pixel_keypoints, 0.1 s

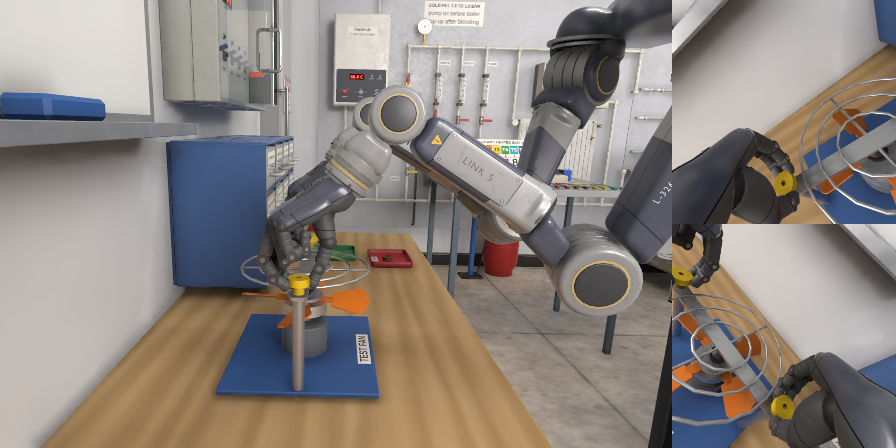R -44 23 827, -2 98 20, -95 5 -32, 20, tips 15 30 124, 24 63 125, 6 66 125, -10 42 56, -22 41 51. L -47 71 600, -2 98 21, 100 1 5, 19, tips 16 -30 124, 23 -63 125, 6 -65 125, -9 -40 58, -21 -40 52. Base. Camera 359, 2 -98 -21

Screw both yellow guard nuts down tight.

R474417500480519490467518511t501510498i499496499m500494498r500500499l500500499 L463443499471582489455578509t501477492i499510497m499513495r499499499l500500500 B500500500
